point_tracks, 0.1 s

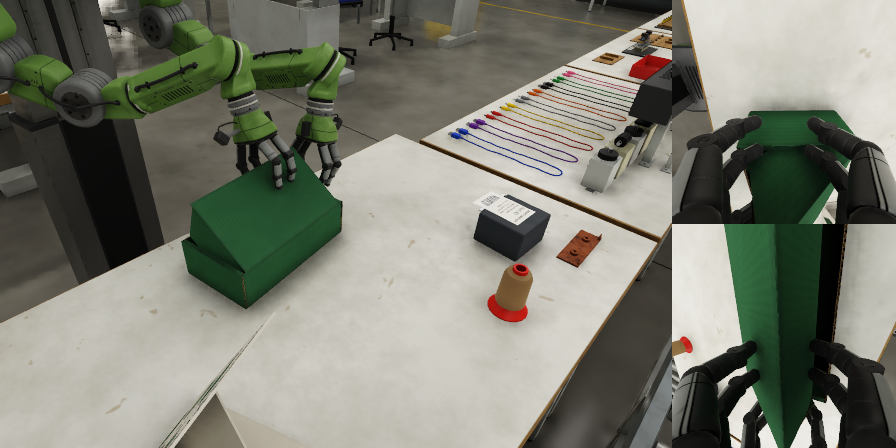R -136 -93 990, 29 88 37, -75 -3 66, 57, tips 19 -37 147, 18 36 146, -18 36 146, -18 -37 146. L -58 -108 1092, -13 92 38, 80 32 -50, 50, tips 18 33 146, 18 -33 147, -18 -32 146, -18 33 146. Base. Camera 663, 3 -80 -60
0: (250.5, 124.8, 0.945)
1: (283.1, 178.5, 0.965)
2: (259.1, 179.7, 1.015)
3: (0.019, -0.037, 0.147)
4: (0.018, 0.036, 0.146)
5: (-0.018, 0.036, 0.146)
6: (-0.018, -0.037, 0.146)
10: (316.4, 125.8, 1.047)
11: (322.1, 181.0, 1.075)
12: (298.9, 172.9, 1.110)
13: (0.018, 0.033, 0.146)
14: (0.018, -0.033, 0.147)
15: (-0.018, -0.032, 0.146)
16: (-0.018, 0.033, 0.146)
base: (0.000, 0.000, 0.000)

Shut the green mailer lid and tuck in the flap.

0: (250.0, 131.0, 0.954)
1: (280.7, 183.7, 0.976)
2: (262.3, 185.3, 1.017)
3: (0.019, -0.033, 0.146)
4: (0.018, 0.030, 0.146)
5: (-0.018, 0.029, 0.146)
6: (-0.018, -0.030, 0.146)
10: (313.9, 133.1, 1.056)
11: (320.9, 187.4, 1.085)
12: (297.8, 179.5, 1.120)
14: (0.018, -0.033, 0.146)
15: (-0.018, -0.041, 0.150)
